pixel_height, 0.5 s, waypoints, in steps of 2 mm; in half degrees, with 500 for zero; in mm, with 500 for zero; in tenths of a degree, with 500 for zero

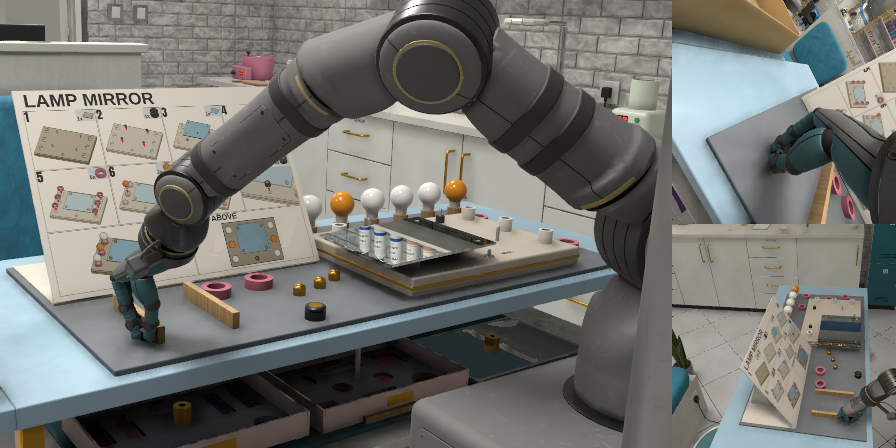R -212 367 932, 9 99 11, -77 0 64, 6, tips 13 28 105, 20 43 106, 5 51 105. Base. Camera 1234, 1 24 97, 100 -4 0

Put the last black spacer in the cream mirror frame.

R186242482500511501494t499507499i500499498m500494498 B500500500
